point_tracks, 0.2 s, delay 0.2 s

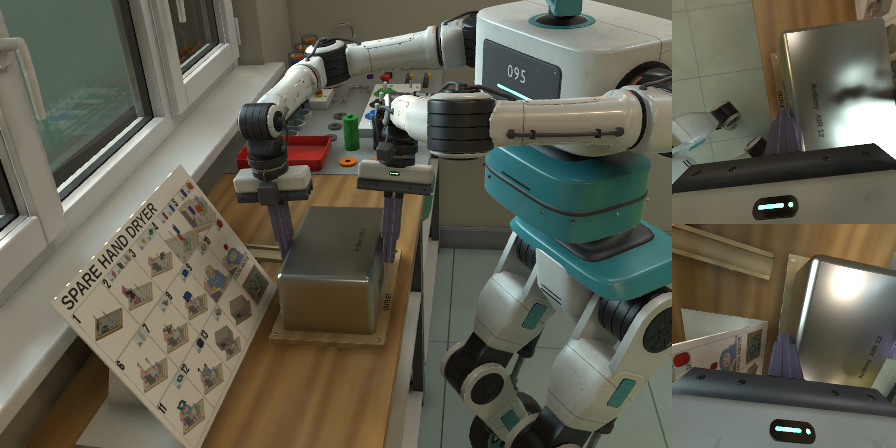R -89 54 1275, 15 87 47, 97 -4 -23, 0. L 96 56 1244, -7 97 22, -98 -11 17, 0. Base. Camera 764, -8 -86 -50
0: (274.8, 194.2, 1.219)
1: (281.7, 252.0, 1.278)
2: (292.1, 251.7, 1.273)
10: (393.5, 188.4, 1.218)
11: (382.4, 253.2, 1.246)
12: (393.4, 254.5, 1.242)
base: (0.000, 0.000, 0.000)

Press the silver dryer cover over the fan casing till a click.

0: (274.1, 197.0, 1.222)
1: (283.3, 254.3, 1.281)
2: (293.7, 253.6, 1.276)
10: (392.3, 191.5, 1.219)
11: (380.4, 255.9, 1.248)
12: (391.3, 257.3, 1.244)
